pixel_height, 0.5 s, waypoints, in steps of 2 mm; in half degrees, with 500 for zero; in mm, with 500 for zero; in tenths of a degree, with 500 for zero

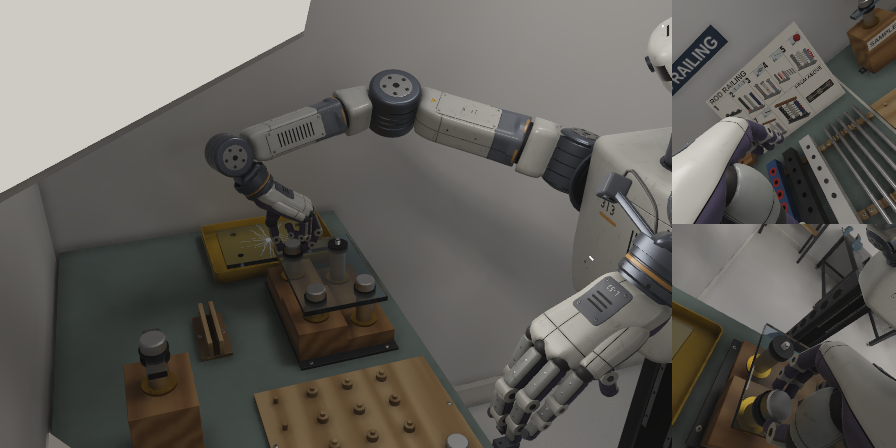R -78 671 1085, 0 100 0, 99 0 13, 29, tips 15 24 125, 24 68 126, 6 68 125, -10 40 66, -21 39 60. L 209 461 469, 0 100 0, 96 0 30, 96, tips 15 12 123, 21 -106 124, 4 -106 125, -13 -107 122, -28 -104 102. Base. Camera 1596, 0 50 87, 100 0 0

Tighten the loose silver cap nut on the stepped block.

R292243462501558501482t501518495i499491497m500493497r501500495l500501496 L555397568 B500500500
